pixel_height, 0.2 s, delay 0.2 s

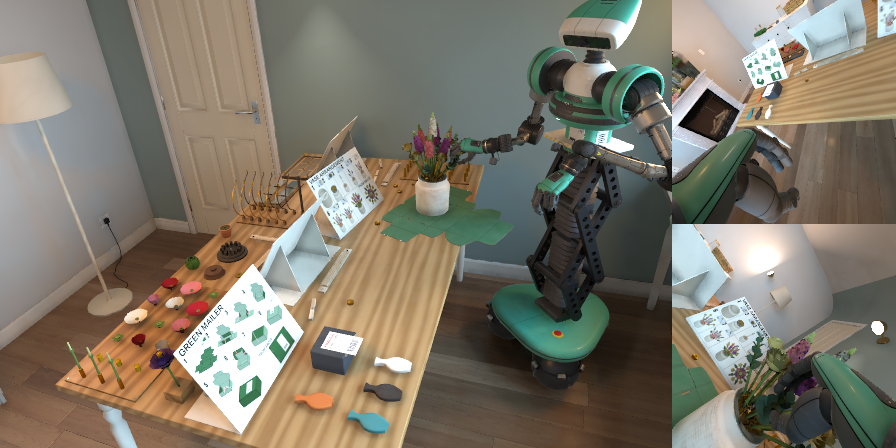R 445 867 1973, -42 77 48, -82 -54 16, 20, tips 15 27 124, 24 62 126, 7 63 125, -10 43 56, -22 42 51. L 619 827 1429, 0 100 0, 95 0 32, 28, tips 15 -25 124, 24 -68 126, 6 -69 125, -10 -40 66, -21 -39 60. Base. Camera 1152, -4 50 87, 100 9 0

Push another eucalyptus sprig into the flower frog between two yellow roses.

R455159284500500500508t500495500i500506500m500506500r500500501l500500500 L544208325500500500500t500500500i500500500m500500500r500499500l500500500
